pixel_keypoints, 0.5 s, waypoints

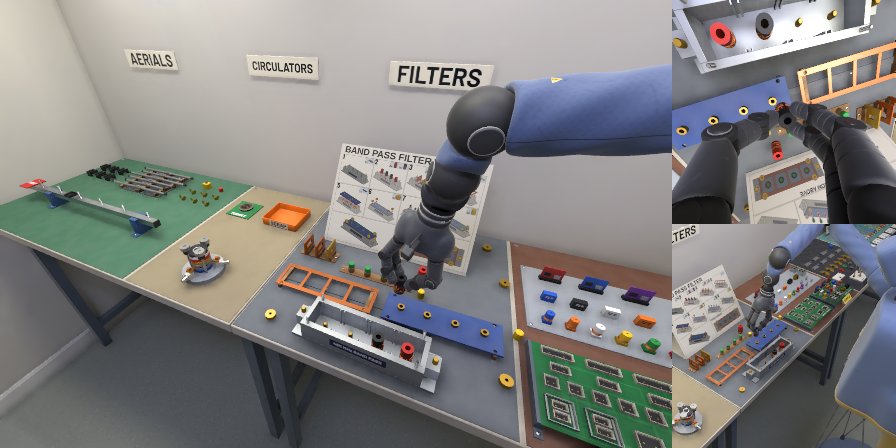R 146 116 641, -14 72 68, -73 -53 42, 11, tips 0 -17 177, 15 17 178, -15 17 178. Camera 577, 0 -82 -57

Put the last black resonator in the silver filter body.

R533556391523621403514614391t500508497i500495498m500495498
